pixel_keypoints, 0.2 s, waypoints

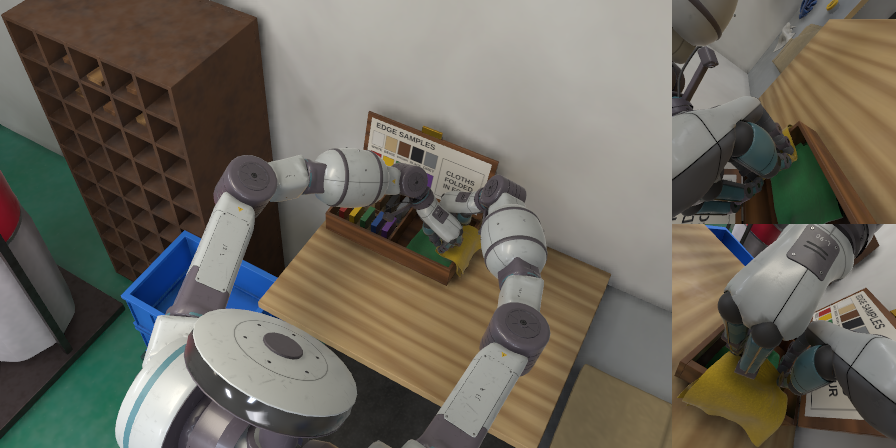R 336 0 1857, 13 47 87, -83 -43 35, 0, tips 21 53 153, 29 69 153, 5 62 154. L 291 58 1809, 12 47 87, -84 -42 34, 0, tips 19 -46 153, 31 -61 155, 5 -62 154. Base. Camera 1524, -1 -64 -77

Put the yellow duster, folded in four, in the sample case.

R616469506617503506611498506t504531486i500483494m502490495 L602501506598530506604534506t506468487i498521490m501510494 B500500500
